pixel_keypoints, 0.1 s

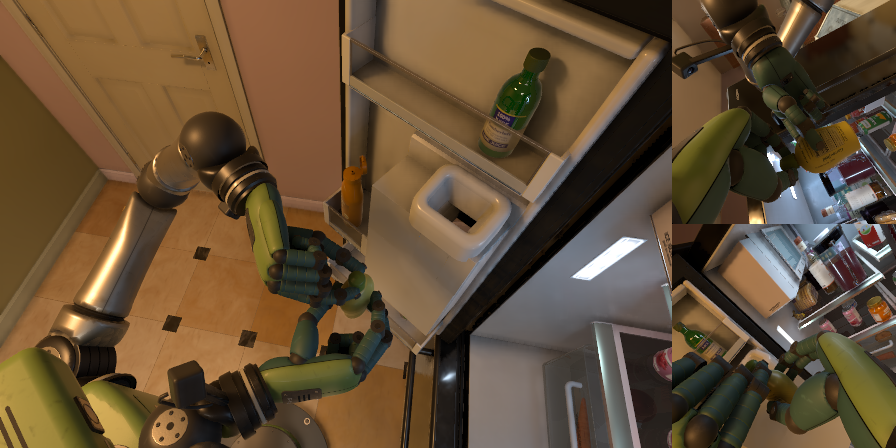R 23 88 443, 37 -70 61, 93 30 -22, 29, tips 15 24 124, 24 69 125, 6 67 125, -10 43 56, -22 42 51. L 17 60 411, 95 30 8, 22 -83 50, 4, tips 15 -34 124, 16 -61 125, 7 -45 63, -10 -43 56, -22 -42 51. Camera 1901, -2 -52 -86

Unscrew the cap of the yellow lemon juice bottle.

R475758492505605496532619498t504523493i498487496m500489496r500499500l500500500 L407523472513565498510589502t503477492i503521492m500500500r500501500l501500500
